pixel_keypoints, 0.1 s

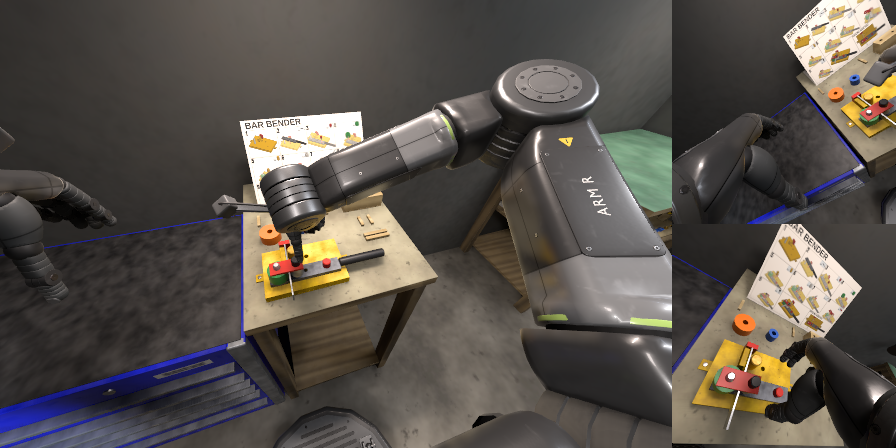R -77 39 499, -2 73 69, -3 -69 73, 68, tips 15 4 125, 24 88 126, 6 87 126, -10 39 62, -22 40 56. L -314 32 278, -1 73 68, 29 66 -70, 96, tips 15 13 123, 21 -106 124, 4 -106 125, -12 -107 121, -28 -103 103. Base. Head -17 40. Camera 519, 2 -73 -68

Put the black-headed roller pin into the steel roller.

R470447461473548440475490488t500483499i500513500m500517500r500500502l501500502 L147404500221597500268492500t500500500i500500500m500500500r500501500l500499499 B500500500
